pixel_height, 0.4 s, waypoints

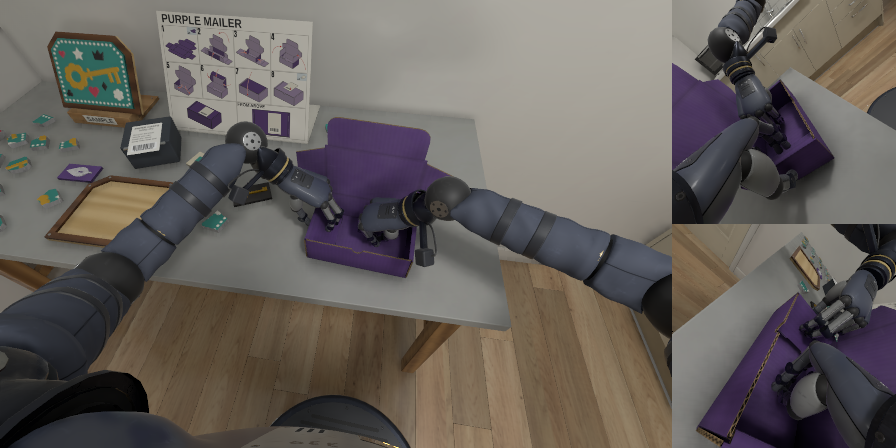R 88 586 381, 4 98 17, -97 0 26, 0, tips 11 39 121, 23 42 123, 6 51 125, -10 42 60, -21 40 54. L -40 549 401, 11 99 -3, -97 11 23, 32, tips 15 -26 124, 23 -73 125, 7 -73 124, -10 -40 63, -21 -40 57. Base. Camera 602, 0 81 59, 100 0 0

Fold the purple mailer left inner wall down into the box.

R375242006498500500500t501501500i505511503m499500500r500500500l500500500 L314222047503500514491t500497500i500504500m500504500r500500500l500500500 B500500500
